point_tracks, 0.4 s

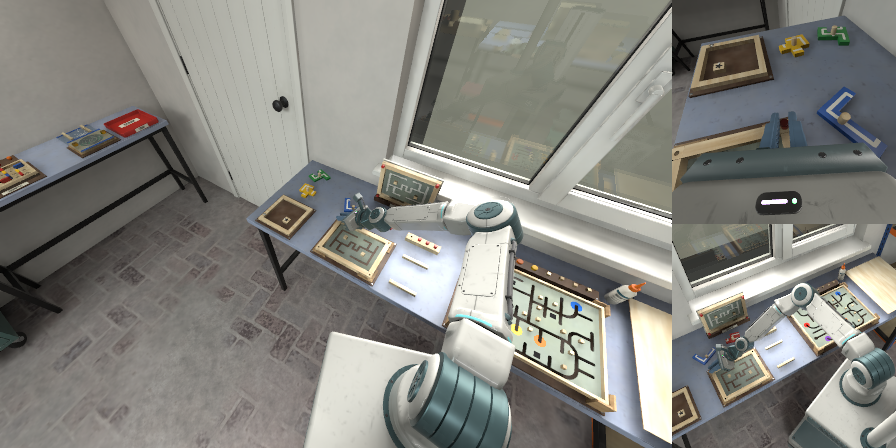R 21 -30 1034, -61 -7 79, 67 -57 47, 12. Base. Camera 826, 0 -63 -77
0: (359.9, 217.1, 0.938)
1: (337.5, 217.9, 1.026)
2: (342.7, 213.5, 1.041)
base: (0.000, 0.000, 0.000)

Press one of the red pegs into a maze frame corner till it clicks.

0: (359.6, 217.9, 0.945)
1: (338.4, 218.1, 1.036)
2: (341.6, 215.4, 1.045)
